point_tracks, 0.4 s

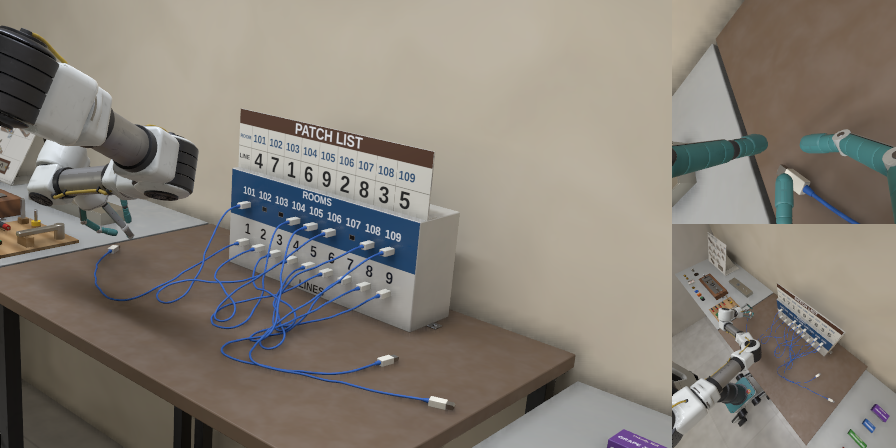R -478 10 1955, 21 49 84, -28 86 -43, 31, tips 0 -22 199, 19 11 200, -19 11 200. Base. Camera 646, 7 -96 -28
0: (99.1, 199.9, 1.854)
1: (126.9, 217.6, 1.966)
2: (118.0, 237.3, 1.944)
3: (0.000, -0.022, 0.199)
4: (0.019, 0.011, 0.200)
5: (-0.019, 0.011, 0.200)
base: (0.000, 0.000, 0.000)

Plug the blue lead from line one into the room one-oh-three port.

0: (89.5, 210.8, 1.872)
1: (113.5, 228.2, 1.986)
2: (105.4, 247.8, 1.962)
5: (-0.019, 0.012, 0.200)
